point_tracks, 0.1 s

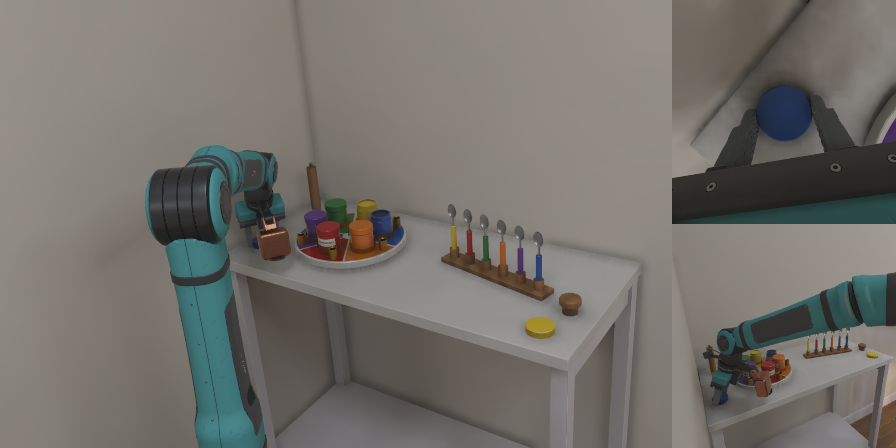R -182 36 1900, -1 71 71, 95 -22 23, 54. Base. Camera 1690, -11 -90 -42
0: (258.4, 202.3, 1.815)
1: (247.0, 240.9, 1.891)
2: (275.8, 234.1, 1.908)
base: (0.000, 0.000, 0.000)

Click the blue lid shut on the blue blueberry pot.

0: (258.0, 196.4, 1.809)
1: (248.9, 234.9, 1.887)
2: (273.4, 229.2, 1.901)
